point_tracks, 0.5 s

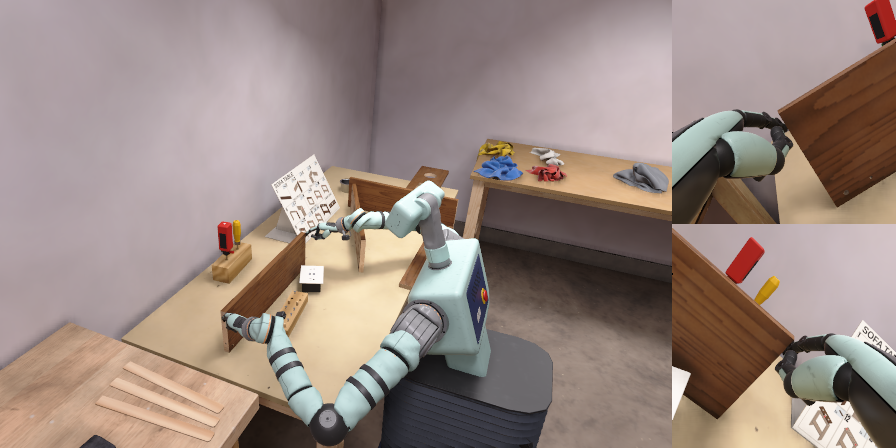R -73 71 1858, -43 77 48, -82 -55 14, 0, tips 28 66 79, 25 93 102, 4 34 54. L -297 316 1392, -27 55 79, 85 52 -8, 0, tips 28 -65 79, 26 -91 103, 5 -34 54. Base. Camera 1787, 4 -88 -47
0: (329.4, 217.6, 1.801)
1: (318.5, 242.5, 1.857)
2: (314.4, 239.6, 1.860)
3: (0.028, 0.066, 0.079)
4: (0.025, 0.093, 0.102)
5: (0.004, 0.034, 0.054)
10: (238.5, 313.7, 1.297)
11: (237.1, 331.7, 1.391)
12: (231.5, 328.1, 1.393)
13: (0.028, -0.065, 0.079)
14: (0.026, -0.091, 0.103)
15: (0.005, -0.034, 0.054)
base: (0.000, 0.000, 0.000)

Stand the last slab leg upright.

0: (328.9, 218.8, 1.802)
1: (318.4, 243.9, 1.857)
2: (314.2, 241.2, 1.859)
3: (0.028, 0.065, 0.079)
4: (0.040, 0.081, 0.103)
5: (0.004, 0.033, 0.054)
10: (238.5, 314.2, 1.302)
11: (237.9, 332.8, 1.395)
12: (232.5, 329.0, 1.398)
13: (0.027, -0.066, 0.079)
14: (0.036, -0.078, 0.104)
